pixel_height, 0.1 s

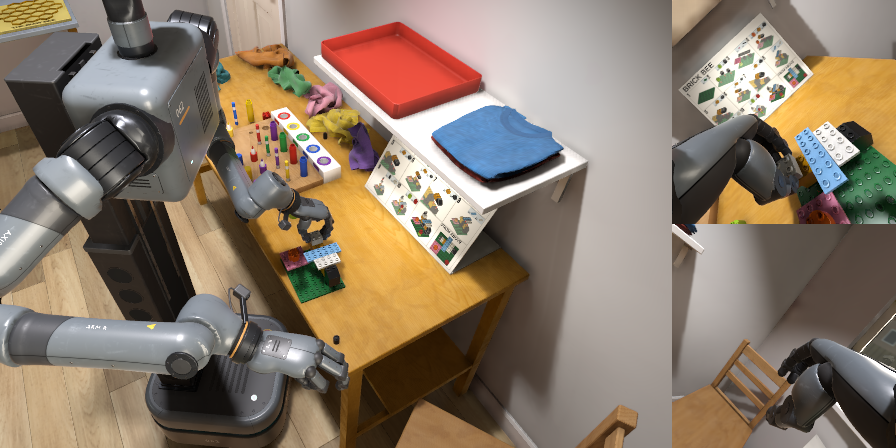R -16 748 366, 46 88 -10, 85 -47 -22, 44, tips 17 16 124, 26 77 125, 6 77 125, -13 40 67. L -49 950 866, 1 100 1, -92 1 -40, 26, tips 17 -25 123, 25 -67 125, 6 -67 124, -14 -42 57. Base. Camera 1045, 0 72 69, 100 -1 0

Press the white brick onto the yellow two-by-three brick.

R323376297500500500501t500500500i500500500r500500499 L316235095500500500485t502483496i499509498m500507498r500500500 B500500500
